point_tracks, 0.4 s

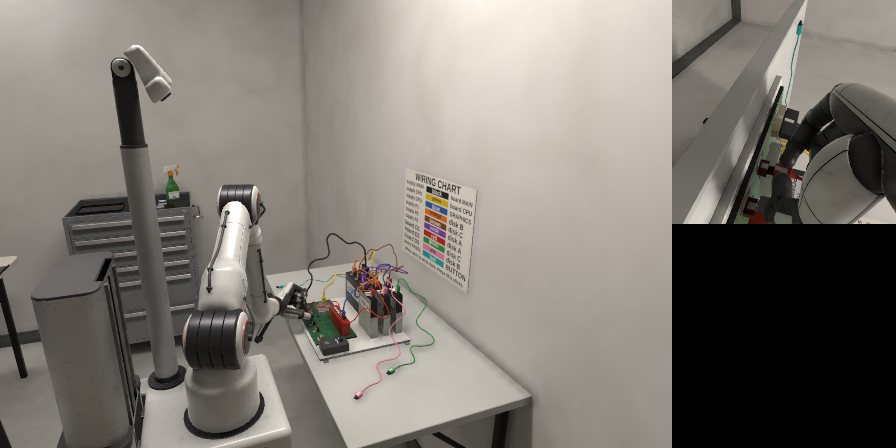R -90 330 1563, 83 33 45, -34 -34 87, 0, tips 25 51 154, 26 81 157, 9 64 89, -14 61 79, -31 59 72. Base. Camera 814, -1 -96 -29
0: (282.8, 303.0, 1.508)
1: (311.9, 312.1, 1.554)
2: (310.3, 309.3, 1.572)
3: (0.025, 0.051, 0.154)
4: (0.026, 0.081, 0.157)
5: (0.009, 0.064, 0.089)
6: (-0.014, 0.061, 0.079)
7: (-0.031, 0.059, 0.072)
base: (0.000, 0.000, 0.000)

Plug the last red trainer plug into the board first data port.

0: (283.0, 303.6, 1.509)
1: (312.0, 312.8, 1.555)
2: (310.5, 309.9, 1.572)
3: (0.026, 0.063, 0.150)
4: (0.028, 0.069, 0.150)
6: (-0.014, 0.061, 0.078)
7: (-0.030, 0.059, 0.073)
